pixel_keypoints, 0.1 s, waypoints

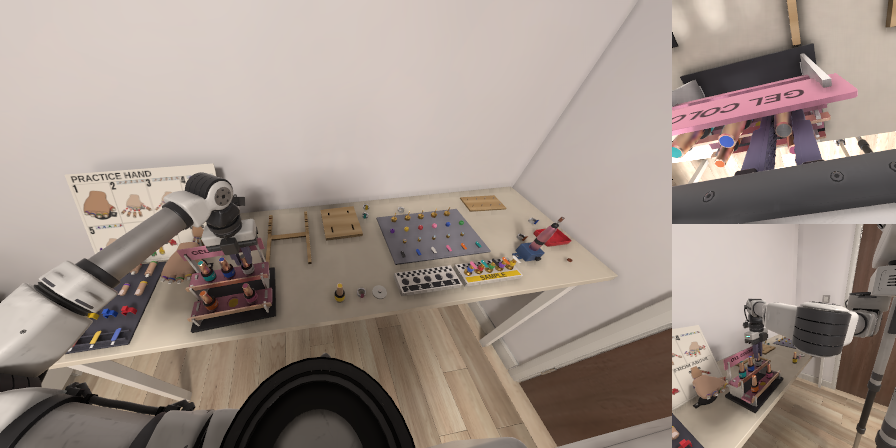R -247 94 599, 0 71 71, 98 -15 14, 17. Base. Head -10 45. Camera 629, 0 -71 -71

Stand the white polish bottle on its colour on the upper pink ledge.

R392505500398553499416549501 B500500500 E499500
